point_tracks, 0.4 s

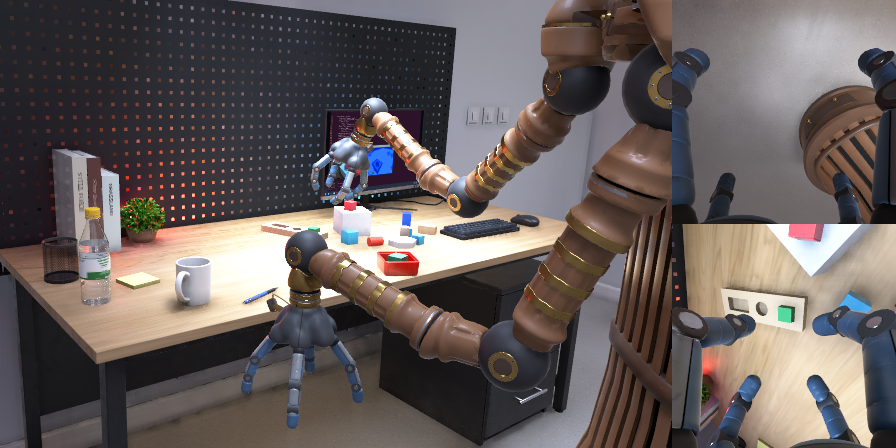R -10 -106 1991, -43 80 42, 18 54 -82, 90, tips 0 -55 179, 55 0 179, 0 55 179, -55 0 179. L -67 327 1250, -4 97 23, 10 -23 97, 195, tips 0 110 179, 110 0 179, 0 -110 179, -110 0 179. Camera 1279, 5 -97 -23
0: (348.8, 157.1, 1.940)
1: (329.0, 180.8, 2.036)
2: (335.0, 198.1, 1.945)
3: (0.000, -0.055, 0.179)
4: (0.055, 0.000, 0.179)
5: (0.000, 0.055, 0.179)
6: (-0.055, 0.000, 0.179)
10: (302.8, 332.0, 1.223)
11: (308.5, 364.7, 1.355)
12: (291.9, 417.4, 1.146)
13: (0.000, 0.110, 0.179)
14: (0.110, 0.000, 0.179)
15: (0.000, -0.110, 0.179)
16: (-0.110, 0.000, 0.179)

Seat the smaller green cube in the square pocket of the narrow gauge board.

0: (351.2, 155.8, 1.936)
1: (331.3, 180.0, 2.032)
2: (337.6, 197.0, 1.940)
10: (302.9, 332.0, 1.222)
11: (308.5, 364.6, 1.355)
12: (292.0, 417.4, 1.146)
